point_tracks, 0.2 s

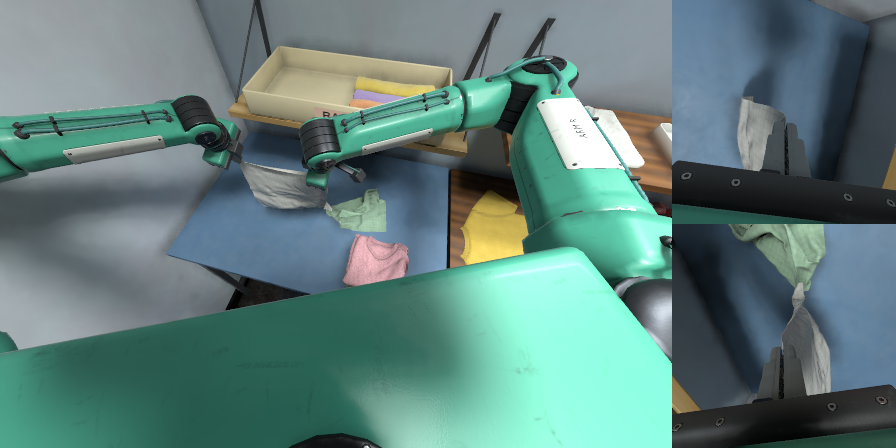R -38 -134 629, -4 8 100, -28 96 -9, 2. L -292 -194 660, -5 7 100, 28 -96 8, 1. Base. Camera 747, 0 -50 -87
0: (320.6, 159.9, 0.510)
1: (322.5, 171.6, 0.630)
2: (320.3, 178.9, 0.628)
10: (216.8, 139.2, 0.541)
11: (237.2, 153.7, 0.661)
12: (234.9, 160.5, 0.660)
base: (0.000, 0.000, 0.000)

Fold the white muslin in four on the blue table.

0: (319.5, 168.7, 0.517)
1: (321.3, 179.6, 0.637)
2: (319.3, 186.2, 0.635)
10: (216.9, 148.3, 0.549)
11: (236.6, 161.8, 0.669)
12: (234.4, 168.0, 0.667)
base: (0.000, 0.000, 0.001)
